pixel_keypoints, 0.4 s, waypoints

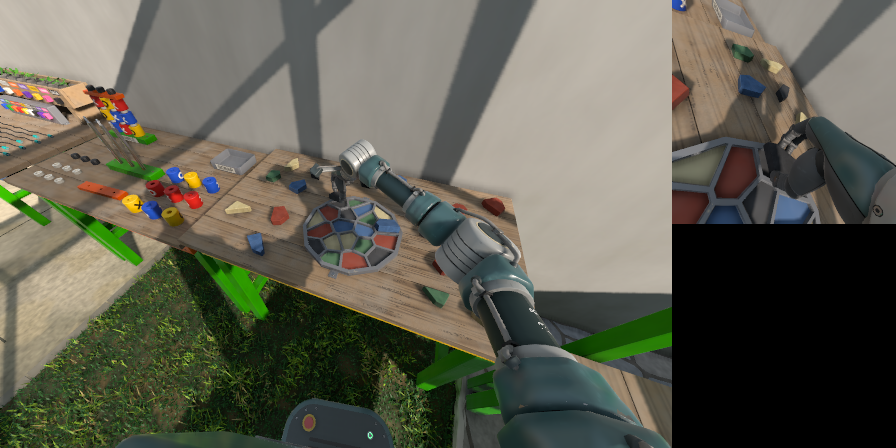R 12 -99 754, 1 67 74, -26 -72 65, 30, tips 15 24 124, 23 70 125, 7 68 125, -10 43 56, -22 42 51. Base. Camera 551, 0 -67 -74

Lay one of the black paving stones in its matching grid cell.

R504417523505466526502457513t502524493i499488497m499488496r500499501l501499501 B500500500
